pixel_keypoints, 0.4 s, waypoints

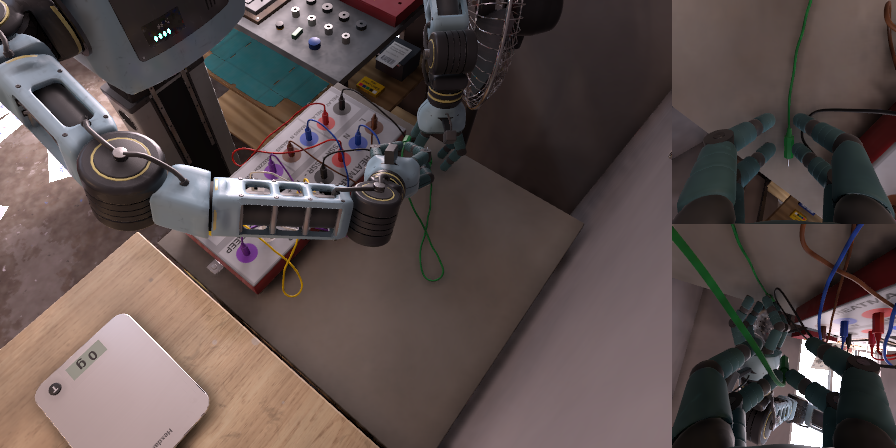R 117 -117 782, 31 -47 83, -95 -13 29, 44, tips 19 -30 131, 19 30 131, -19 8 126, -19 -8 126. L 194 -129 892, 4 66 75, -100 2 3, 18, tips 19 17 131, 19 -17 131, -19 -17 131, -19 17 131. Base. Camera 751, -4 -49 -87

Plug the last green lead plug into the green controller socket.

R551439500583400501549395499t500500500i500500500m500484490r500516490 L601331515582407514603407513t500500500i500500500m500500500r500500500 B500500500
